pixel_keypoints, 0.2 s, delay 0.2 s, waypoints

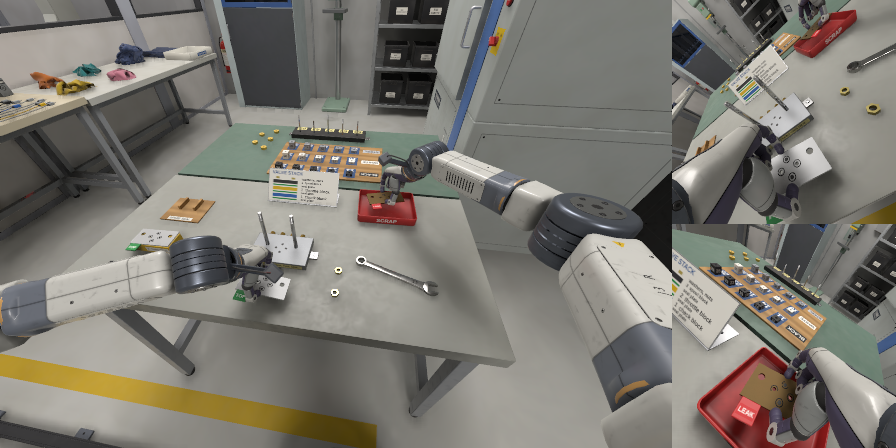R 157 -86 802, -21 74 65, -12 -67 73, 31, tips 18 15 113, 17 77 114, 6 45 63, -10 43 56, -22 42 51. L -170 134 572, 0 74 68, -14 67 -73, 30, tips 18 -16 113, 18 -77 114, 6 -45 63, -10 -43 56, -22 -42 51. Base. Head -2 43. Camera 532, 0 -73 -68

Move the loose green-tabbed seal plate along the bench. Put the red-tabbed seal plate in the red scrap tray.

R561412507549466514547457499t502528491i503474488m500500500r500500500l501500501 L414537510423598519428579498t501472491i502526489m500500501r501501500l501501500 B500500500
